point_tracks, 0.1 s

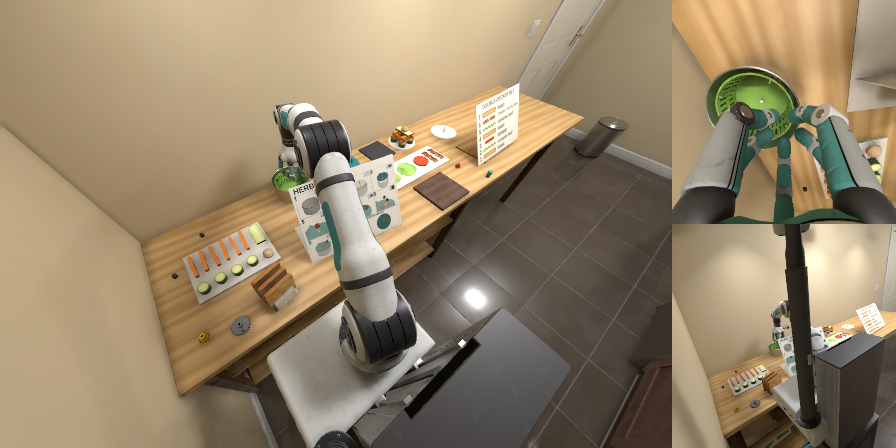R -172 -212 995, -2 60 80, -60 63 -49, 29, tips 0 -23 147, 21 -7 146, 13 18 146, -13 18 146, -21 -7 146. Base. Camera 1662, 0 -62 -79
0: (290.5, 148.2, 0.899)
1: (298.0, 169.5, 1.007)
2: (290.1, 175.7, 0.983)
3: (0.000, -0.023, 0.147)
4: (0.021, -0.007, 0.146)
5: (0.013, 0.018, 0.146)
6: (-0.013, 0.018, 0.146)
7: (-0.021, -0.007, 0.146)
base: (0.000, 0.000, 0.000)

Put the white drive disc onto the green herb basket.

0: (290.4, 148.2, 0.899)
1: (298.0, 169.6, 1.007)
2: (290.0, 175.7, 0.983)
3: (0.000, -0.022, 0.146)
base: (0.000, -0.012, 0.000)
